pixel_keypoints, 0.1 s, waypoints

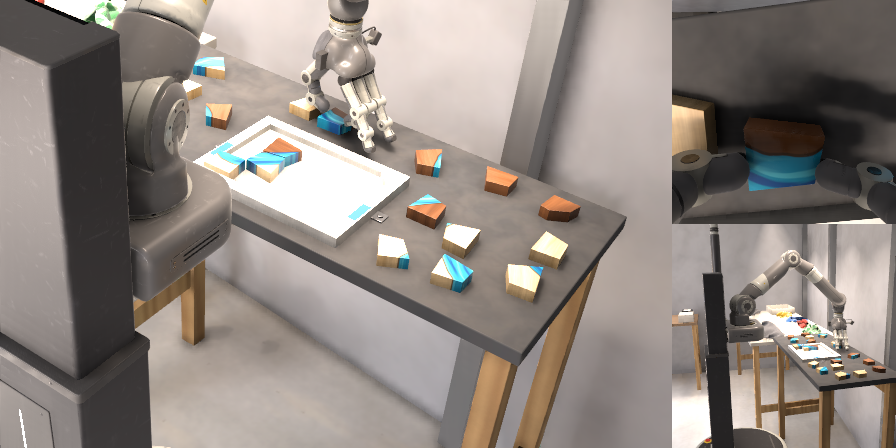R 1 -202 1788, -9 80 60, 72 46 -52, 44, tips 0 -36 158, 30 109 170, 0 32 160, -30 111 167. Base. Camera 926, 9 -80 -59

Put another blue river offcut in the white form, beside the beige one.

R495238487480317485500334489t500506498i500500500m500491497r500489506 B500500500
